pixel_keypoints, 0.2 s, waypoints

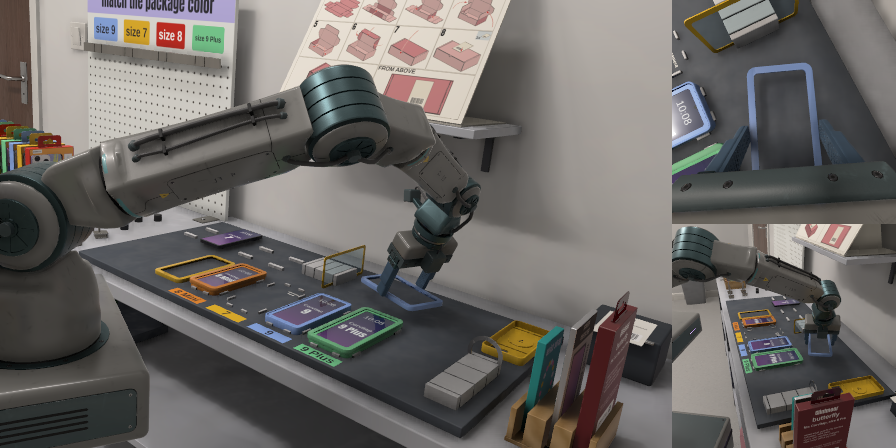R 123 113 1160, -30 75 59, 85 -6 52, 80. Base. Camera 1223, 9 -96 -26

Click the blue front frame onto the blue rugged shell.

R559520474518592494566592470 B500500500
